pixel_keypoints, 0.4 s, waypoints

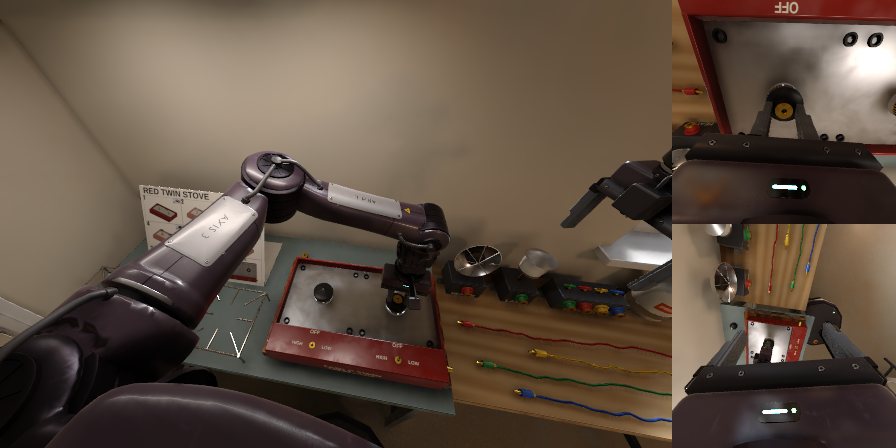R 411 38 351, 0 71 70, 8 70 -71, 110. L 171 205 631, 0 71 70, -98 -15 16, 32. Base. Camera 692, 0 -71 -70

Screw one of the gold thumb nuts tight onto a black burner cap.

R847438499731492500808592499 L570573500555618474566600526 B500500500
